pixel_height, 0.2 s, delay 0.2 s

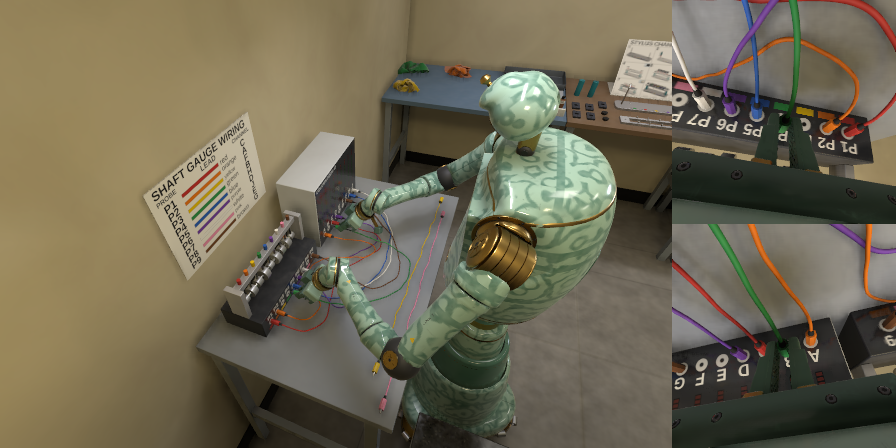R -25 951 996, -60 76 25, -39 -1 -92, 13. L -160 949 699, -60 77 24, -38 -1 -92, 13. Base. Camera 1014, -3 68 73, 100 5 0

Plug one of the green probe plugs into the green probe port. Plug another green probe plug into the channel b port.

R340227056500500500487 L299293056500500500487 B500500500
